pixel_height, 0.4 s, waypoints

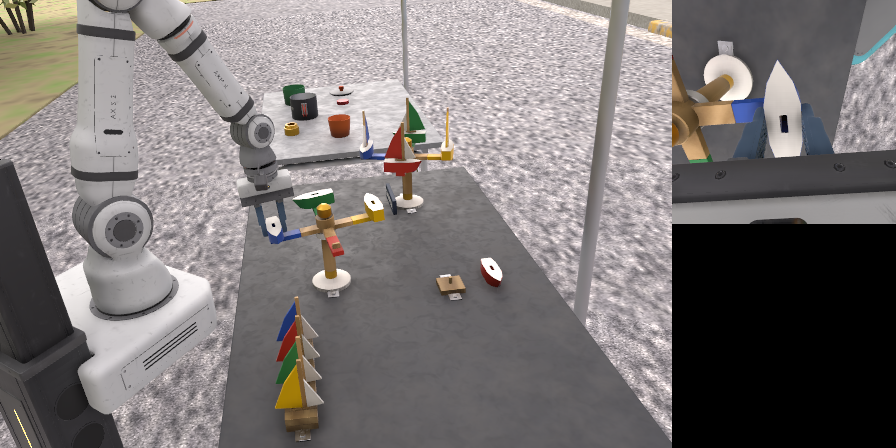R -184 572 1118, 6 100 0, -98 6 -21, 31. Base. Camera 737, -4 46 89, 100 9 0

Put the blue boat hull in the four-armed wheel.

R273224172499501507519 B500500500
